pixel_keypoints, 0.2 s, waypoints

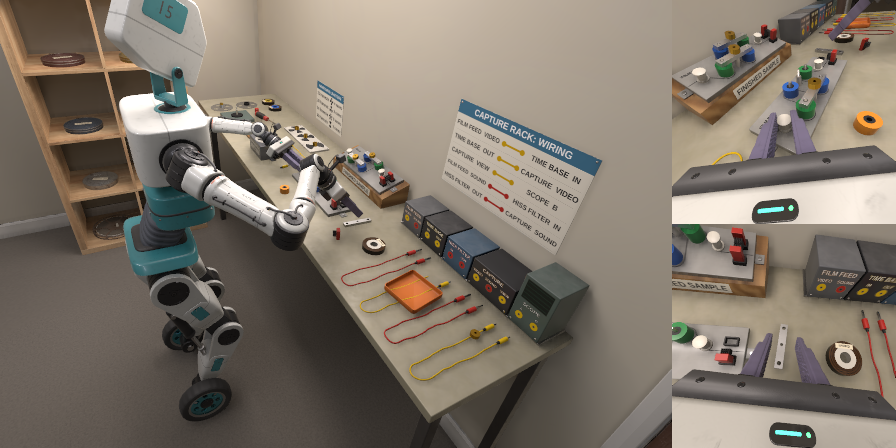R 68 -52 1395, 55 49 67, 40 55 -73, 43. L -128 -227 1672, 75 66 -1, -45 50 -75, 24. Base. Camera 818, 7 -82 -57

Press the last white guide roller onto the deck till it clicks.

R500449503515470502523484502 L449393501467422509470420498 B500500500
